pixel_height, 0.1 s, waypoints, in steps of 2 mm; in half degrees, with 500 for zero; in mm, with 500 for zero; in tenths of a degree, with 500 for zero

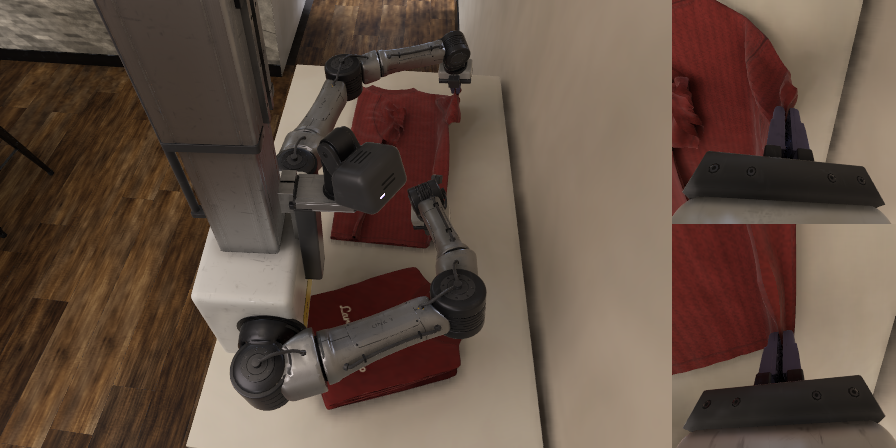R 243 1037 714, 28 95 14, 96 -26 -13, 4. L 358 948 1197, 23 94 24, 95 -17 -27, 4. Base. Camera 1905, -2 82 58, 100 3 0

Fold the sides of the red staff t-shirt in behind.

R427225437499500490497 L439081483493492493502 B500500500
